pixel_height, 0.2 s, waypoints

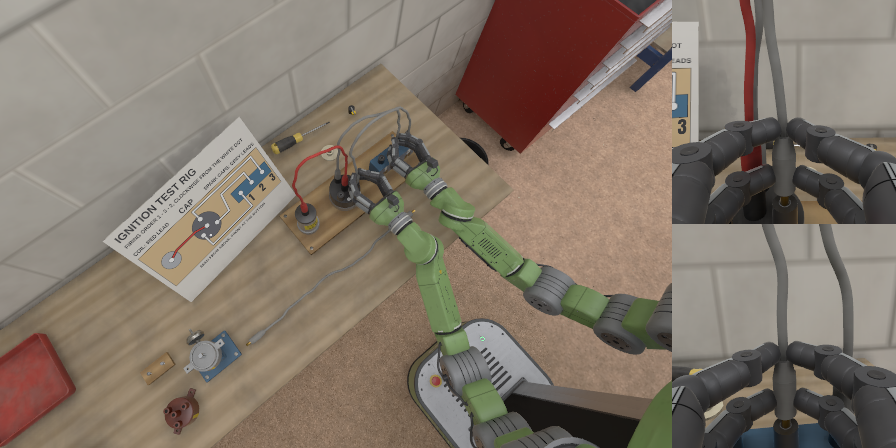R 149 966 553, -57 -2 82, 82 1 57, 3, tips 18 -9 147, 18 9 146, -18 13 146, -18 -12 146. L 39 958 446, -63 -1 77, 77 4 63, 3, tips 19 9 146, 18 -10 146, -18 -12 146, -18 13 145. Base. Camera 1099, -2 95 32, 100 2 0

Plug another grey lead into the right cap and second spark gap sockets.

R396143124500500500497t500531481i500459471m500459473r500540473 L357179132500500500497t500470482i500540471m500540473r500461475 B500500500
